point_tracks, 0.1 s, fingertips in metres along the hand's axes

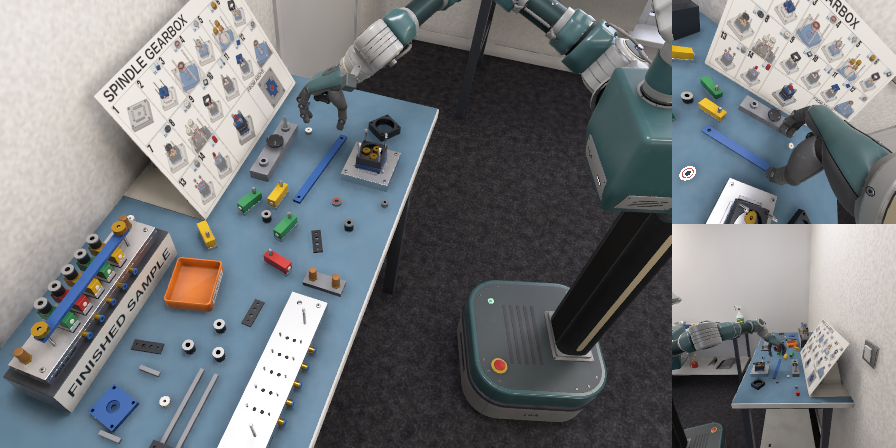R -28 -227 1169, -3 66 75, -92 -30 23, 60, tips 16 7 124, 23 82 126, 6 83 125, -10 40 66, -21 39 60. Base. Camera 915, 0 -61 -79
0: (322.7, 70.2, 1.079)
1: (339.2, 123.4, 1.160)
2: (305.2, 113.9, 1.178)
3 thumb: (0.016, 0.007, 0.124)
4 index: (0.023, 0.082, 0.126)
5 middle: (0.006, 0.083, 0.125)
6 ring: (-0.010, 0.040, 0.066)
7 little: (-0.021, 0.039, 0.060)
base: (0.000, 0.000, 0.000)

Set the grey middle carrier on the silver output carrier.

0: (293.2, 68.0, 1.090)
1: (310.0, 119.6, 1.173)
2: (280.8, 110.2, 1.191)
3 thumb: (0.015, 0.011, 0.124)
4 index: (0.023, 0.079, 0.125)
5 middle: (0.006, 0.078, 0.124)
7 little: (-0.021, 0.039, 0.059)
